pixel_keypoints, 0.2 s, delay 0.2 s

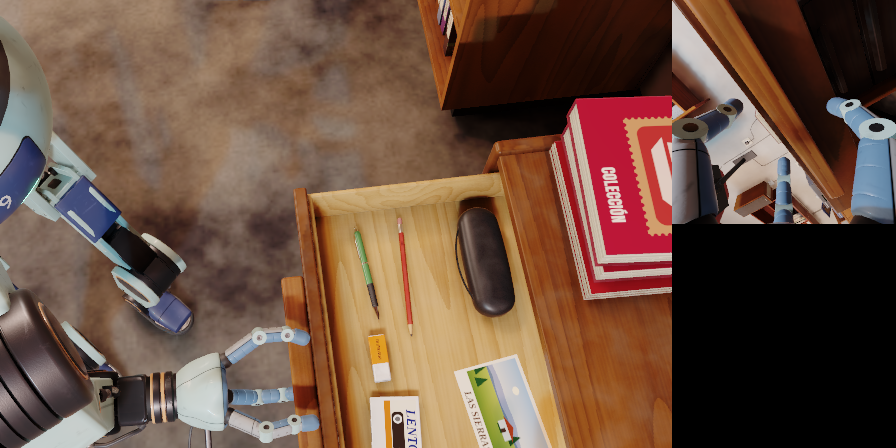R -46 198 929, 98 -6 19, -19 -60 78, 102, tips 0 -60 148, 53 31 147, -48 28 148. Camera 1001, 1 -39 -92

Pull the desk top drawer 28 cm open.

R341755496446805491433682501t500495499i504502499m492505498
